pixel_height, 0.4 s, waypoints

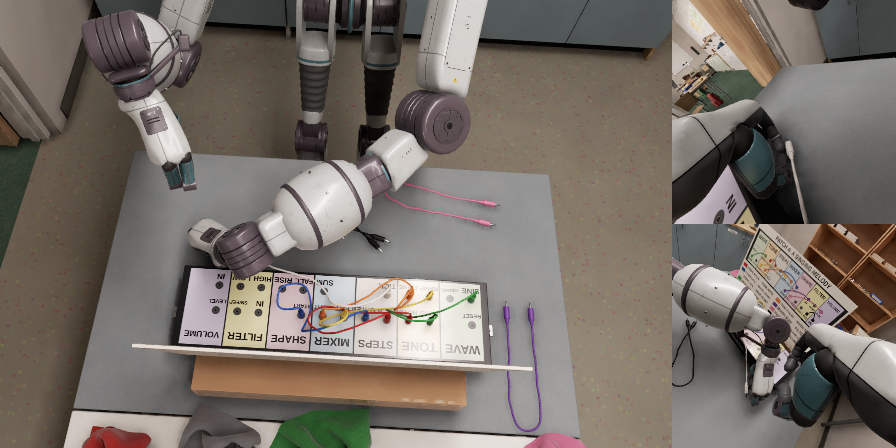R -257 921 542, -1 100 1, 38 1 -92, 12, tips 24 35 133, 26 81 135, 9 54 93. L -225 1194 488, -1 100 -1, 84 0 -55, 0, tips 24 -45 133, 27 -71 135, 8 -54 93. Base. Camera 1194, 2 90 43, 100 -3 0

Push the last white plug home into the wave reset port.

R181170274500500500501t500500500m500500500 L226245002500500500500t501500500i500500500m500500500 B500500500
